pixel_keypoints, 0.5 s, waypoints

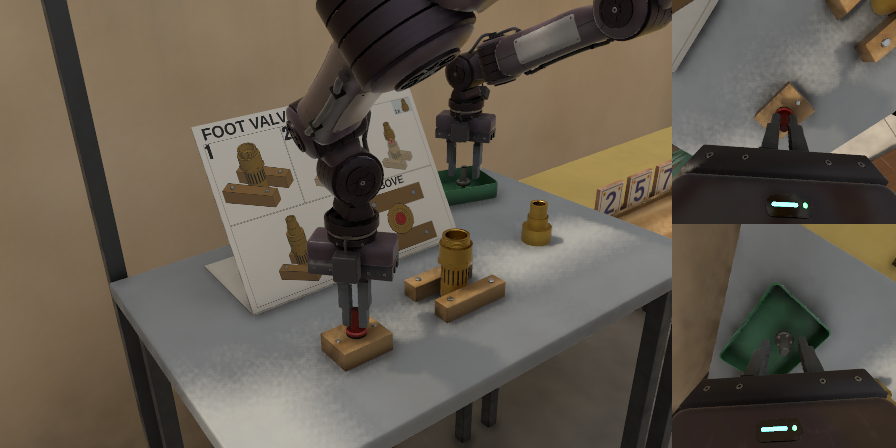R 265 -110 1336, 5 90 43, 89 16 -44, 40. L 27 125 874, 5 90 43, 96 7 -26, 11. Base. Camera 552, -5 -90 -44

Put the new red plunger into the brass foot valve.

R630309484 L514478481526601484511598481
